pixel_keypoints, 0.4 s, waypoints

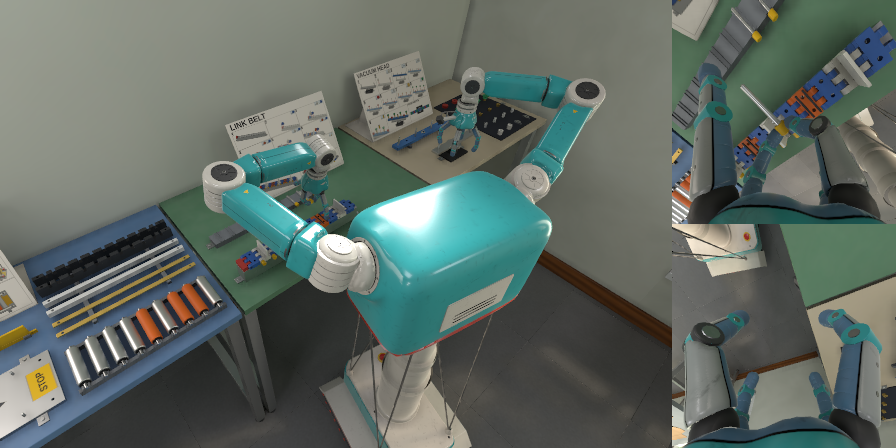R 403 -265 1290, 0 72 70, 44 -63 64, 96, tips 0 -55 123, 55 0 123, 0 54 123, -55 0 123. L -77 -73 1223, -16 58 80, 76 -45 48, 7, tips 0 10 123, 83 0 119, 0 -10 123, -76 0 122. Base. Camera 951, 2 -72 -70

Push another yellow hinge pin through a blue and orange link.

R628331500615394497623367502t500499500i500500500m500500500 L499453475495489475491493479t500486492i503500499m500518489r500500500 B500500500
